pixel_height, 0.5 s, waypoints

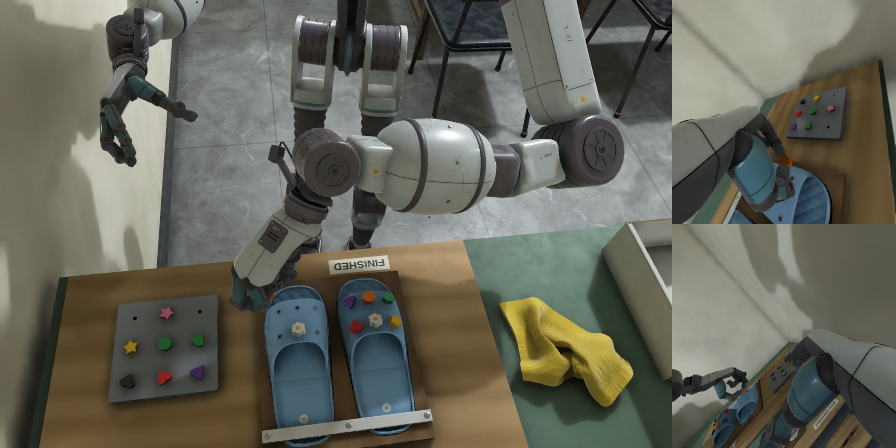R -300 715 679, 75 25 -61, -61 -9 -79, 119, tips 21 -14 152, 30 130 154, 6 130 155. L -77 760 369, 3 99 -16, 65 10 76, 6, tips 24 -39 133, 27 -74 135, 9 -56 79. Base. Camera 875, 3 83 56, 100 -4 0

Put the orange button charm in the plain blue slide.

R158132160i500500500 L300304093498500499494t500497499i501503499m500500500
